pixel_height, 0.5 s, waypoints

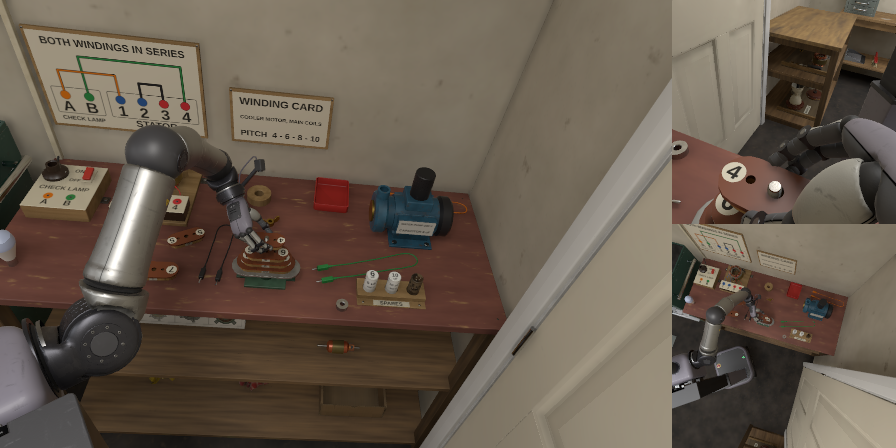R -67 785 714, 65 76 3, -1 6 -100, 33, tips 13 16 105, 20 63 105, 5 60 105, -9 36 47. Base. Camera 921, 8 71 70, 99 -12 0

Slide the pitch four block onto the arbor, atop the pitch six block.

R266243121499500501484t502522494i498486497m500493498r500499501 B500500500
